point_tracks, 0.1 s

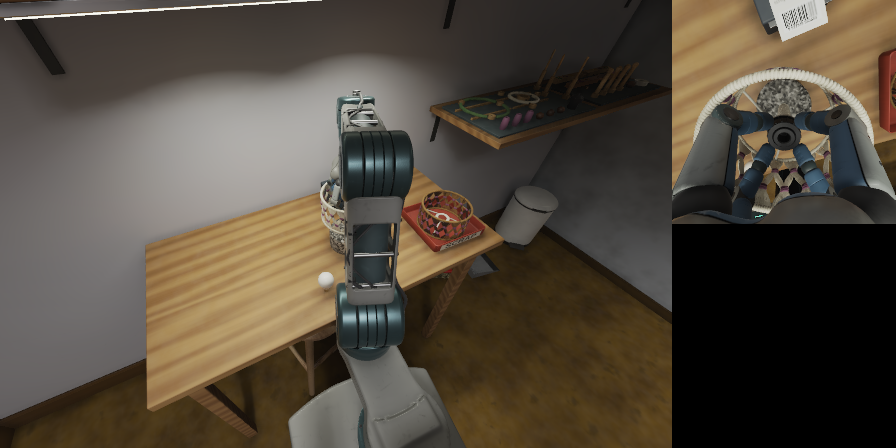R 39 -64 804, 0 71 71, 78 44 -45, 42, tips 0 -31 156, 31 0 157, 0 30 157, -30 0 157. Base. Head -18 45. Camera 698, 0 -71 -71
0: (349.5, 166.1, 0.719)
1: (339.8, 196.9, 0.818)
2: (356.8, 205.5, 0.790)
3: (0.000, -0.031, 0.156)
4: (0.031, 0.000, 0.157)
5: (0.000, 0.030, 0.157)
6: (-0.030, 0.000, 0.157)
base: (0.000, 0.000, 0.000)
head: (-0.313, 0.785)

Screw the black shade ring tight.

0: (350.2, 166.1, 0.719)
1: (337.9, 199.6, 0.809)
2: (359.1, 202.7, 0.799)
4: (0.032, 0.000, 0.157)
5: (0.000, 0.031, 0.157)
